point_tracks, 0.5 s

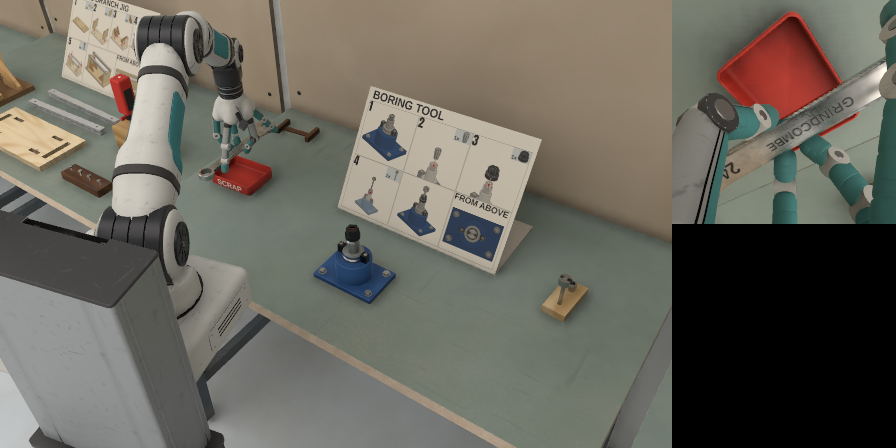R -241 -196 1710, 5 76 65, -84 -32 44, 24, tips 0 -20 146, 94 -30 143, 12 16 146, -11 17 146, -100 -33 140. Base. Camera 1864, -5 -76 -64
0: (232.0, 103.3, 1.632)
1: (245.8, 147.4, 1.700)
2: (232.2, 142.6, 1.720)
3: (0.000, -0.020, 0.146)
4: (0.094, -0.030, 0.143)
5: (0.012, 0.016, 0.146)
6: (-0.011, 0.017, 0.146)
7: (-0.100, -0.033, 0.140)
base: (0.000, 0.000, 0.000)

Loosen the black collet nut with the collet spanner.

0: (235.8, 104.7, 1.539)
1: (246.1, 151.5, 1.607)
2: (239.9, 146.3, 1.626)
3: (0.000, -0.009, 0.141)
4: (0.089, -0.029, 0.145)
5: (0.008, 0.008, 0.142)
6: (-0.009, 0.009, 0.143)
7: (-0.101, -0.033, 0.140)
